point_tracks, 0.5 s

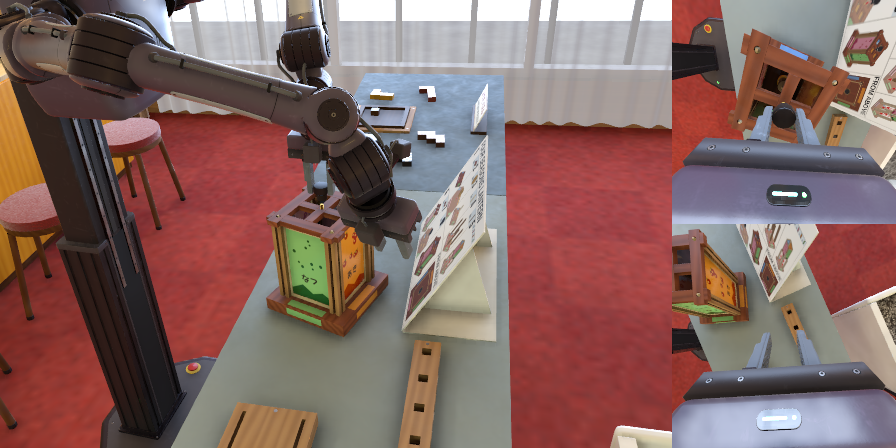R 90 35 976, 29 53 80, 85 24 -47, 36. L -30 -74 1255, 6 84 54, 96 10 -26, 32. Base. Camera 1694, -6 -84 -54
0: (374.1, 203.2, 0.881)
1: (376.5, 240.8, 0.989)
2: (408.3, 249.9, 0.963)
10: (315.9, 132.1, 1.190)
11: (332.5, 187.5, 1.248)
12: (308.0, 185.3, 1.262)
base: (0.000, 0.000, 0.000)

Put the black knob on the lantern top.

0: (374.0, 203.0, 0.882)
1: (376.4, 240.8, 0.991)
2: (408.0, 249.8, 0.965)
10: (315.7, 135.6, 1.193)
11: (324.9, 190.1, 1.255)
12: (315.4, 189.3, 1.260)
